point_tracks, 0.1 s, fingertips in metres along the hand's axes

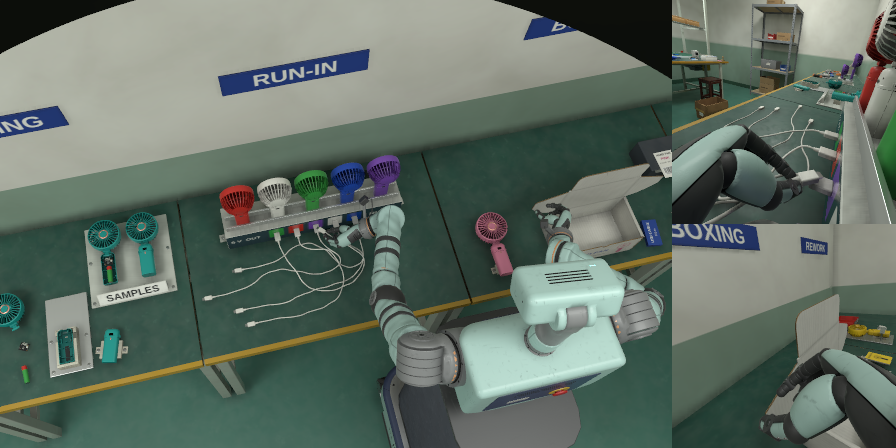R 570 -40 1826, -42 -37 83, 85 -46 23, 14, tips 13 21 105, 13 58 105, 6 37 62. L -24 29 1988, -68 -14 72, 53 -77 36, 0, tips 13 -33 104, 14 -47 105, 5 -37 56. Base. Camera 1894, 2 -41 -91
0: (574.7, 224.5, 1.726)
1: (538.2, 211.2, 1.822)
2: (547.8, 205.6, 1.829)
3 thumb: (0.013, 0.021, 0.105)
4 index: (0.013, 0.058, 0.105)
5 middle: (0.006, 0.037, 0.062)
10: (355.1, 238.9, 1.901)
11: (328.7, 230.1, 1.991)
12: (325.1, 235.2, 1.984)
13 thumb: (0.013, -0.033, 0.104)
14 index: (0.014, -0.047, 0.105)
15 middle: (0.005, -0.037, 0.056)
base: (0.000, 0.000, 0.000)

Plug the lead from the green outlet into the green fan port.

0: (574.6, 224.6, 1.726)
1: (538.1, 211.4, 1.821)
2: (547.8, 205.6, 1.829)
5 middle: (0.006, 0.037, 0.061)
10: (355.2, 241.9, 1.882)
11: (329.6, 231.4, 1.974)
12: (325.7, 236.4, 1.967)
13 thumb: (0.013, -0.040, 0.102)
14 index: (0.015, -0.041, 0.103)
15 middle: (0.005, -0.037, 0.055)
